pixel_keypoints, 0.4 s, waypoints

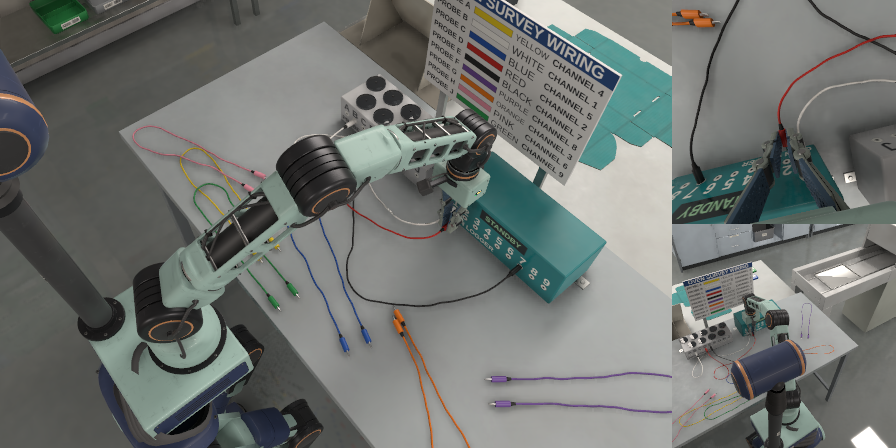R 246 -6 1279, 2 55 83, -63 -64 44, 11. Base. Camera 1134, -2 -55 -84

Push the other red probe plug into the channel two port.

R621443502616497504609489500 B500500500
